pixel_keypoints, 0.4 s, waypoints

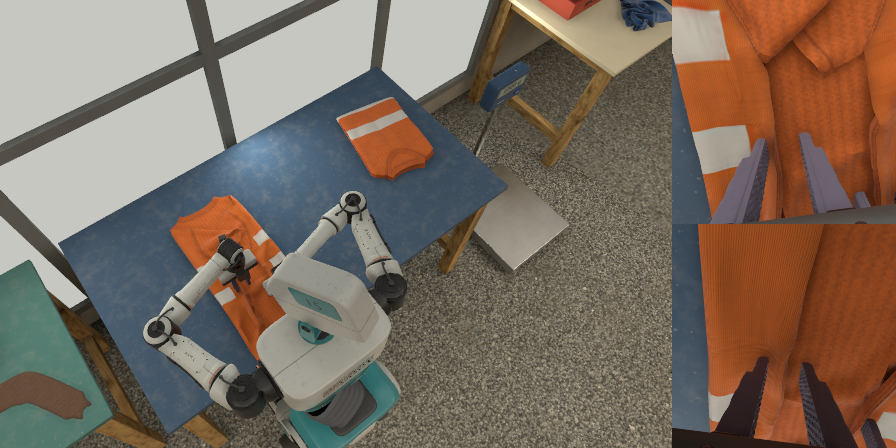R -199 208 1776, -22 25 94, -79 53 -32, 34. L -321 208 1776, -2 49 87, 79 -53 32, 34. Base. Camera 1684, 3 -49 -87

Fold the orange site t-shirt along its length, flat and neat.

R444574481447577482434590482 L399561480411576482397588482 B500500500
